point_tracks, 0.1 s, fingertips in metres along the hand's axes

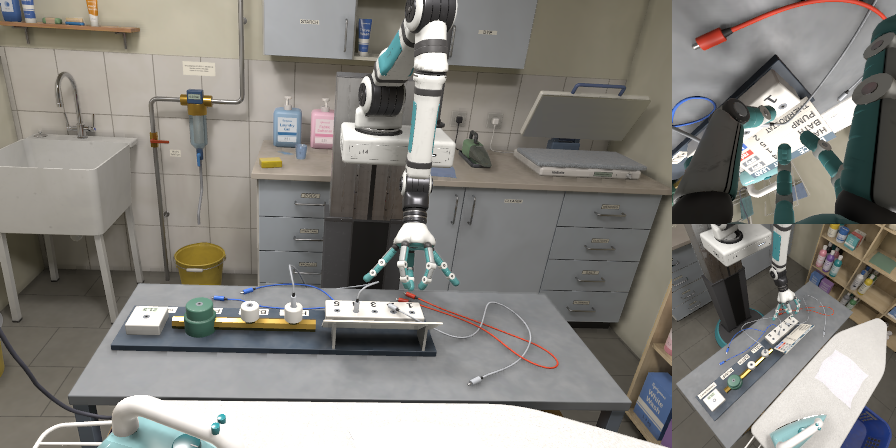R 187 146 1187, -6 98 -19, 1 -19 -98, 42, tips 0 -29 147, 113 -37 129, 17 24 147, -17 24 146, -109 -36 132. Base. Camera 706, 6 -91 -40
0: (413.4, 234.6, 1.210)
1: (409.9, 284.1, 1.217)
2: (414.0, 282.2, 1.156)
3 thumb: (0.000, -0.029, 0.147)
4 index: (0.113, -0.037, 0.129)
5 middle: (0.017, 0.024, 0.147)
6 ring: (-0.017, 0.024, 0.146)
7 little: (-0.109, -0.036, 0.132)
base: (0.000, 0.000, 0.000)

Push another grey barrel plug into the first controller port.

0: (413.4, 234.7, 1.210)
1: (409.9, 284.1, 1.217)
2: (414.1, 282.3, 1.156)
4 index: (0.112, -0.036, 0.130)
5 middle: (0.016, 0.024, 0.147)
6 ring: (-0.017, 0.023, 0.146)
7 little: (-0.113, -0.037, 0.128)
